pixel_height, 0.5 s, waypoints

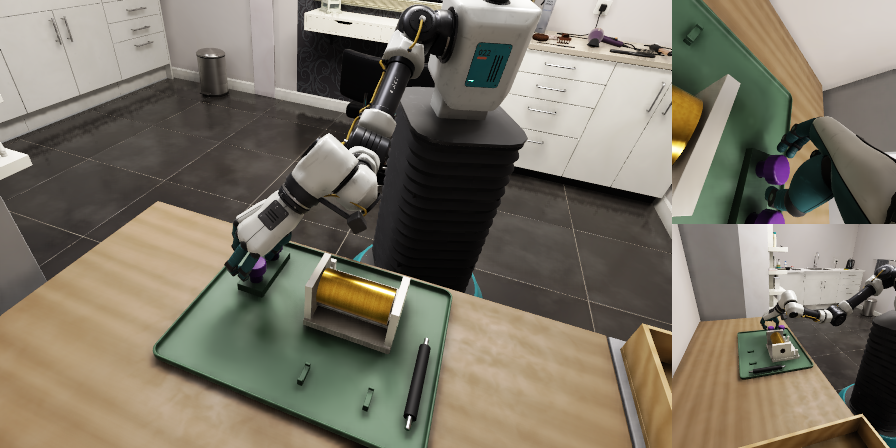R -107 478 500, -29 92 25, -65 0 -76, 46, tips 15 16 124, 24 77 125, 6 77 125, -10 40 66, -22 39 60. Base. Camera 538, 4 61 79, 100 -7 0

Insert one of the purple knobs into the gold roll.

R255262060500500500486t500508500i500491500m500493500r500500500l500500500 B500500500
